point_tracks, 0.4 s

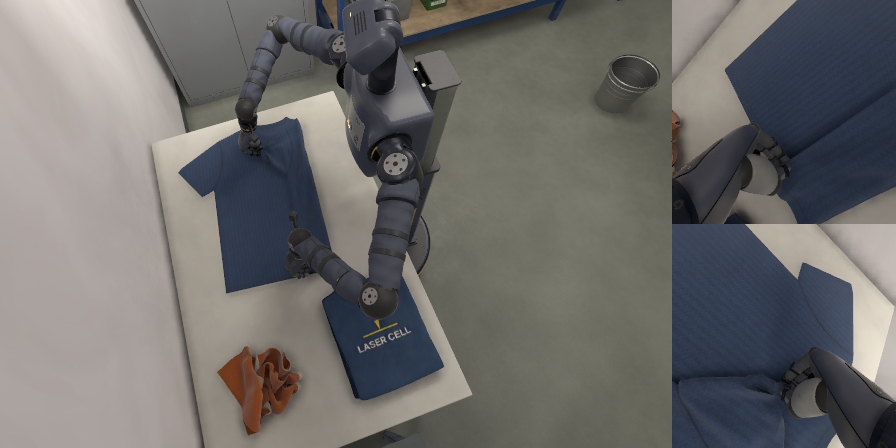R -290 -284 1568, 50 23 84, -81 48 35, 0, tips 11 50 120, 18 58 126, 3 60 126, -12 52 122, -28 54 109. L -96 130 1365, 50 27 83, 83 -42 -37, 0, tips 15 -48 120, 16 -61 126, 4 -56 124, -12 -53 122, -28 -55 110. Base. Camera 2113, -4 -43 -90
0: (239.0, 137.6, 1.468)
1: (262.4, 148.8, 1.565)
2: (258.5, 151.5, 1.572)
3: (0.011, 0.050, 0.120)
4: (0.018, 0.058, 0.126)
5: (0.003, 0.060, 0.126)
6: (-0.012, 0.052, 0.122)
7: (-0.028, 0.054, 0.109)
10: (285.5, 254.1, 1.266)
11: (309.0, 260.2, 1.361)
12: (304.2, 262.5, 1.368)
13: (0.015, -0.048, 0.120)
14: (0.016, -0.061, 0.126)
15: (0.004, -0.056, 0.124)
16: (-0.012, -0.053, 0.122)
17: (-0.028, -0.055, 0.110)
base: (0.000, 0.000, 0.000)

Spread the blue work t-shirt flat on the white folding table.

0: (239.0, 138.5, 1.473)
1: (262.5, 149.3, 1.569)
2: (258.7, 152.1, 1.577)
3: (0.019, 0.073, 0.106)
4: (0.020, 0.036, 0.116)
5: (0.005, 0.047, 0.120)
10: (284.6, 255.0, 1.270)
11: (308.8, 260.8, 1.364)
12: (304.1, 263.0, 1.372)
13: (0.020, -0.072, 0.106)
14: (0.019, -0.038, 0.116)
15: (0.005, -0.048, 0.121)
17: (-0.028, -0.056, 0.110)
